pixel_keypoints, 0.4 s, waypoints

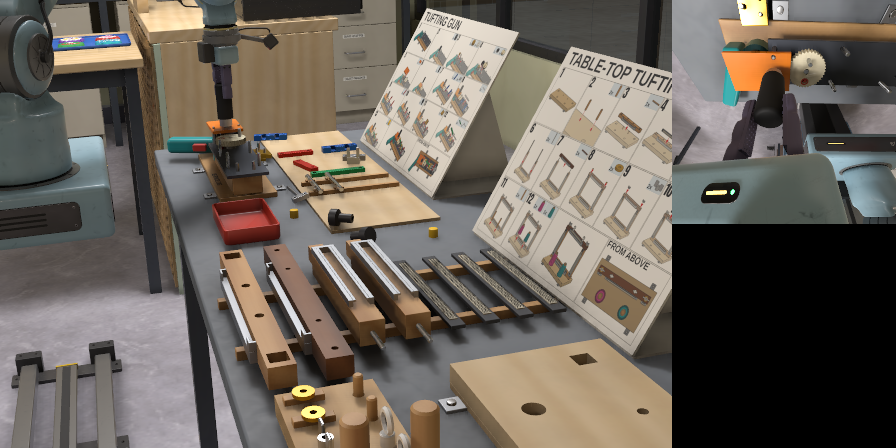R -205 -247 1683, 5 94 33, 49 27 -83, 28. Base. Camera 1218, -4 -94 -33

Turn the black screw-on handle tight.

R384205499384298503397306496 B500500500
